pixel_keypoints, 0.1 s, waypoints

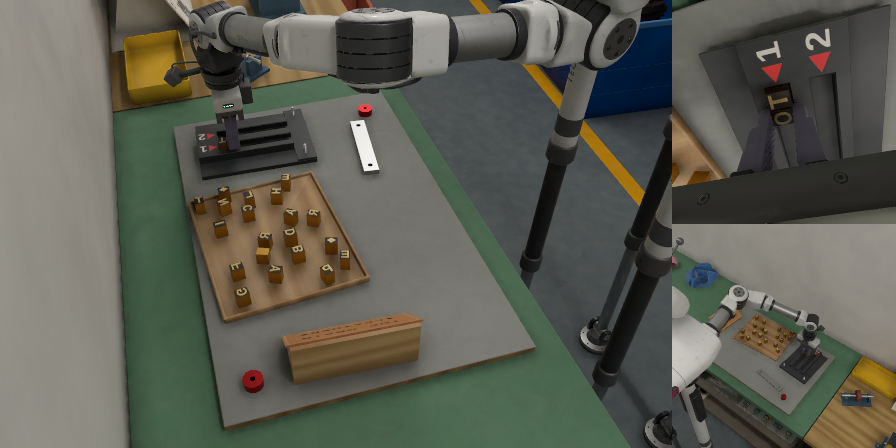R -190 -157 1230, 3 72 69, -23 -67 71, 18. Base. Camera 772, -3 -73 -68

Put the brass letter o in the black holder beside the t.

R387287500398384498395361503 B499500500
